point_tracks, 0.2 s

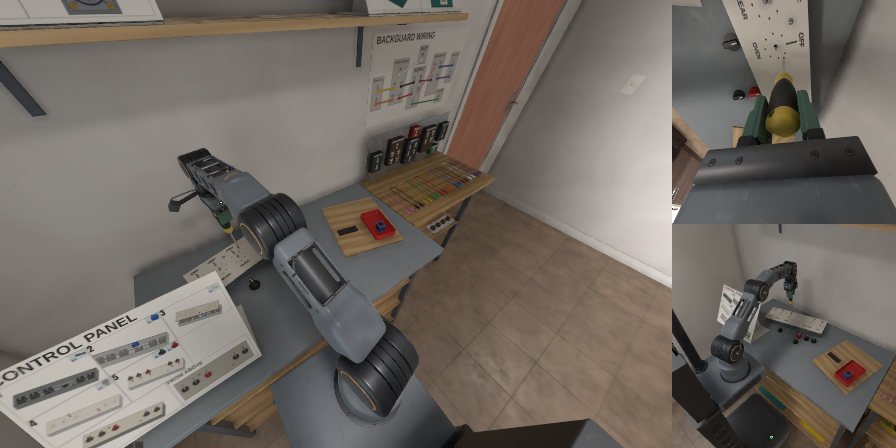R -368 -27 726, -3 69 73, -74 -50 44, 32. Base. Camera 750, 0 -71 -71
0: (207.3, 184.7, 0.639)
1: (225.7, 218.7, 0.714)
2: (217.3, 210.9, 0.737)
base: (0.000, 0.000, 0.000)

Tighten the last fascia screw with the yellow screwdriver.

0: (200.1, 186.4, 0.632)
1: (221.0, 217.9, 0.715)
2: (209.2, 215.1, 0.722)
